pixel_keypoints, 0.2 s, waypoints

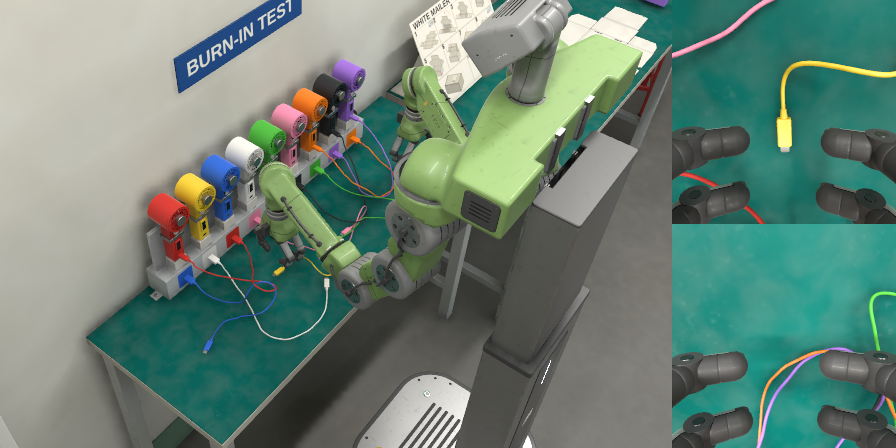R 205 -182 2125, -2 68 73, -61 57 -55, 39, tips 19 -27 131, 18 27 130, -18 27 130, -18 -27 131. L -138 75 1933, -2 68 73, 68 54 -49, 38, tips 18 27 131, 18 -27 130, -18 -28 130, -18 27 131. Base. Camera 1531, 3 -68 -73

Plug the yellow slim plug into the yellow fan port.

R577349500578393499568407501t500500500i500500500m500501500r500500500 L447493507459551507441530508i500500500m500500500r500500500 B500500500
